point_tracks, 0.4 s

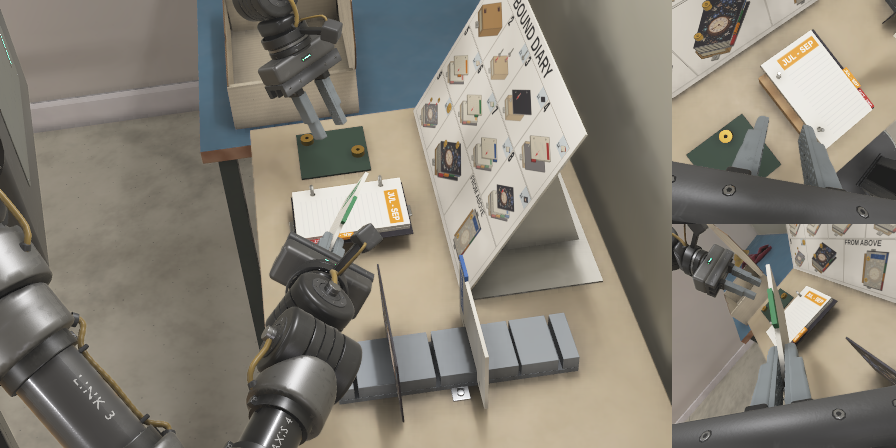R -6 26 1331, 10 -35 93, 88 46 8, 4. L -12 -146 1566, 42 83 36, -69 55 -48, 32. Base. Camera 1100, -9 -72 -69
0: (318.5, 283.2, 1.220)
1: (321.1, 239.5, 1.330)
2: (338.4, 248.5, 1.332)
10: (291.4, 49.4, 1.523)
11: (314.7, 131.8, 1.554)
12: (339.3, 113.8, 1.579)
base: (0.000, 0.000, 0.000)

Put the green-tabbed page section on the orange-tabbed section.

0: (301.6, 271.6, 1.275)
1: (318.6, 219.4, 1.376)
2: (330.0, 229.6, 1.380)
10: (291.4, 49.4, 1.524)
11: (314.7, 131.8, 1.554)
12: (339.3, 113.8, 1.579)
